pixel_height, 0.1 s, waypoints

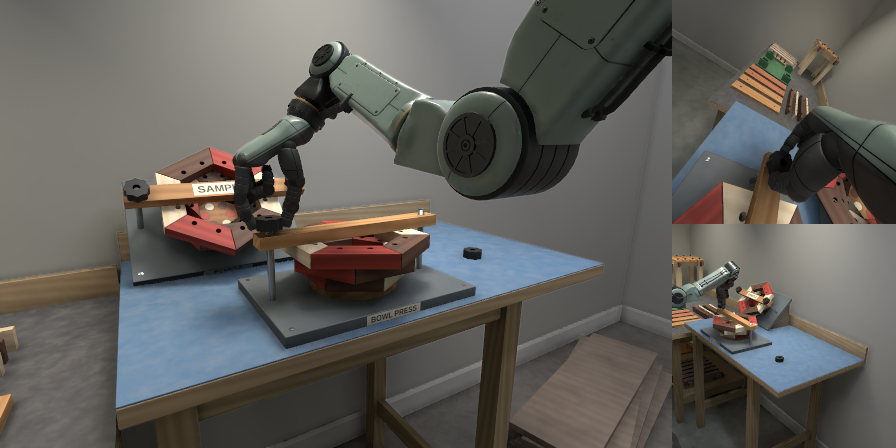R -110 121 592, 0 100 0, -95 0 -31, 20, tips 21 29 148, 21 83 150, 8 54 76, -13 52 68. Base. Camera 281, 0 22 98, 100 1 0

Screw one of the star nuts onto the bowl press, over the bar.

R268218159500560500485t505541485i505461484m500499501r500499500 B499500500
